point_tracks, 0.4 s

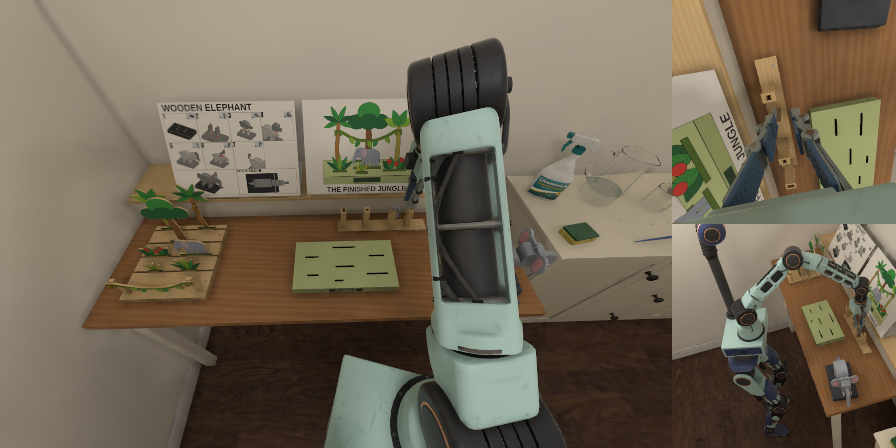R 234 -78 806, -3 64 77, 10 77 -63, 23. Base. Camera 746, 0 -63 -78
0: (420.6, 167.4, 0.714)
1: (407.5, 193.3, 0.820)
2: (411.4, 203.0, 0.793)
base: (0.000, 0.000, 0.000)

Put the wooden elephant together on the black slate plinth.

0: (407.5, 169.8, 0.745)
1: (396.9, 194.0, 0.852)
2: (399.3, 203.5, 0.825)
